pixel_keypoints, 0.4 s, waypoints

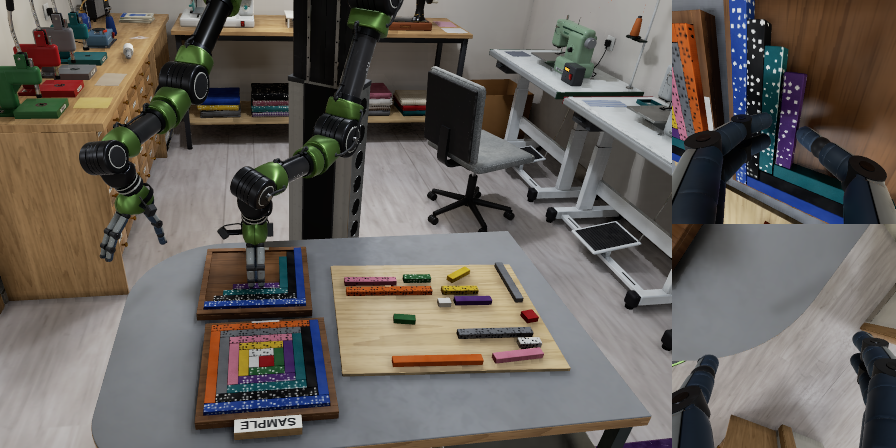R -476 52 1277, -11 93 34, -62 21 -76, 126, tips 0 -75 146, 12 74 147, -12 74 147. L -188 128 1269, 0 98 19, -13 -19 97, 24, tips 0 21 145, 12 -20 147, -12 -20 147. Base. Camera 828, 4 -85 -52

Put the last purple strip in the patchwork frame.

R299460500 L441494478444565483451571487t500500500i500500500m500501500 B500500500
